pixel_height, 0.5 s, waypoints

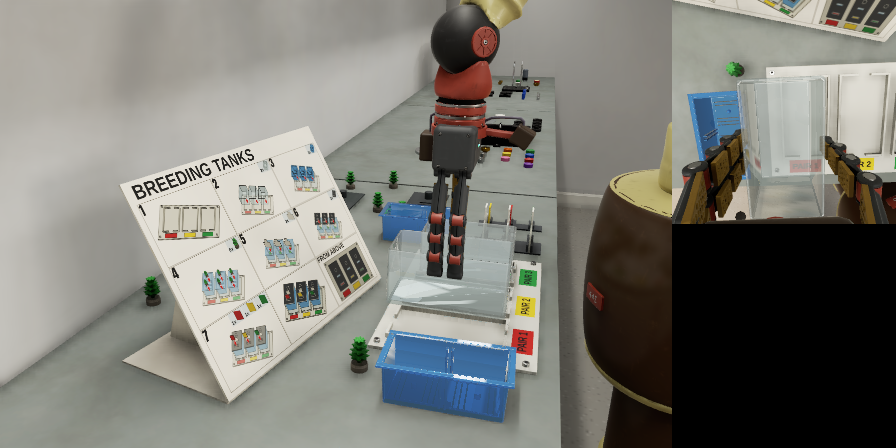R 154 328 783, -1 100 0, 31 1 95, 85. Base. Camera 479, 0 34 94, 100 1 0

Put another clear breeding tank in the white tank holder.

R449273099501501499492
